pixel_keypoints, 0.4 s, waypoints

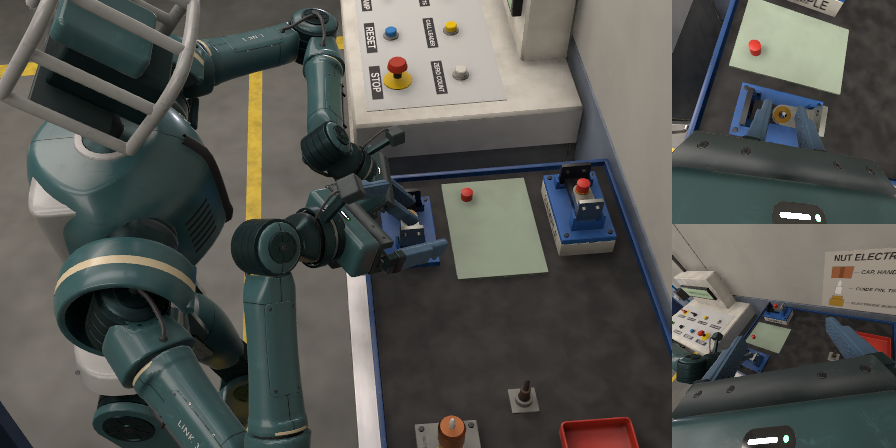R 88 -8 1084, 79 -16 59, 55 61 -57, 110. L 122 -25 1478, 67 46 59, 7 75 -66, 33. Base. Camera 1173, -7 -65 -75

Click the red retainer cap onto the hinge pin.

L525420496574491495569453498
